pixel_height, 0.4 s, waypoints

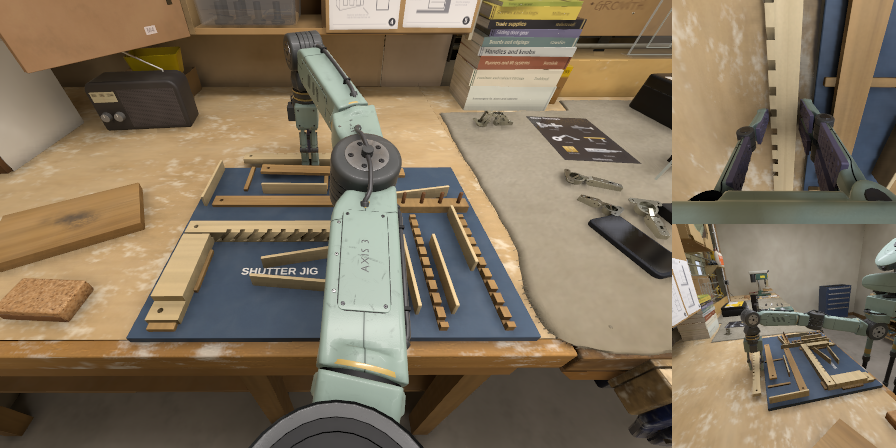R -68 398 683, 0 100 4, 0 4 -100, 40. Base. Head 0 44. Camera 431, 0 69 72, 100 0 0

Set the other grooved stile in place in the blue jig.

R310154032500500500479 B500500500 E500500
